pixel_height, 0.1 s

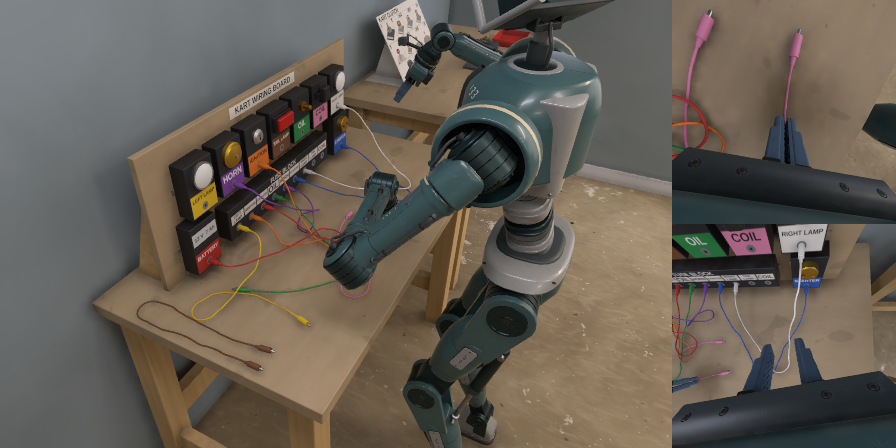R 187 603 1475, -50 86 13, 25 0 97, 28. L 127 851 1115, 8 95 32, 97 0 -25, 3. Base. Camera 882, 0 59 81, 100 1 0

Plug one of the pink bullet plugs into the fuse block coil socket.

R398094278500500500500 L382238020500500500497 B500500500
